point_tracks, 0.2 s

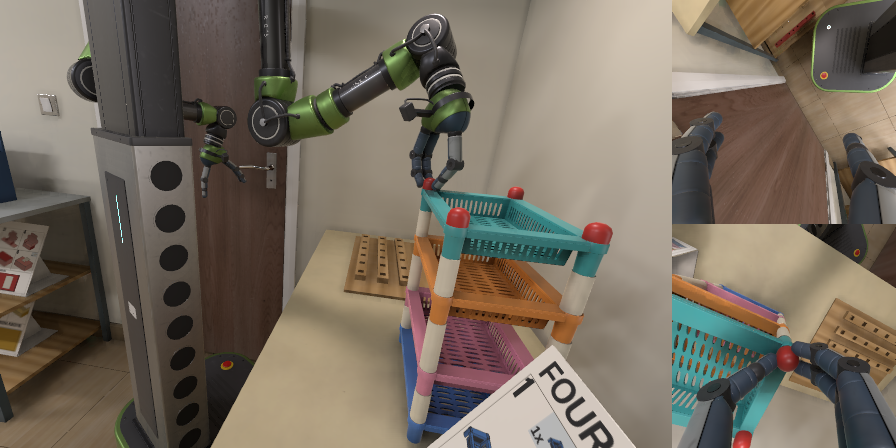R 174 -77 563, -9 93 35, -38 -36 85, 14, tips 0 -14 144, 12 17 146, -12 17 146. L -403 -137 1117, 13 86 49, -70 43 -56, 126, tips 0 75 145, 12 -74 147, -12 -74 147. Base. Camera 437, 8 -95 -31
0: (445.6, 110.3, 0.521)
1: (437.2, 182.7, 0.549)
2: (425.2, 178.2, 0.578)
3: (0.000, -0.014, 0.144)
4: (0.012, 0.017, 0.146)
5: (-0.012, 0.017, 0.146)
10: (211.9, 152.5, 1.058)
11: (203.8, 192.6, 1.075)
12: (240.7, 177.8, 1.158)
13: (0.000, 0.075, 0.145)
14: (0.012, -0.074, 0.147)
15: (-0.012, -0.074, 0.147)
base: (0.000, 0.000, 0.000)

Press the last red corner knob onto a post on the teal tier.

0: (445.8, 114.8, 0.523)
1: (433.7, 185.6, 0.557)
2: (426.8, 182.6, 0.574)
3: (0.000, 0.005, 0.136)
4: (0.012, -0.004, 0.137)
5: (-0.012, -0.005, 0.136)
10: (212.0, 152.4, 1.057)
11: (203.9, 192.5, 1.075)
12: (240.8, 177.8, 1.158)
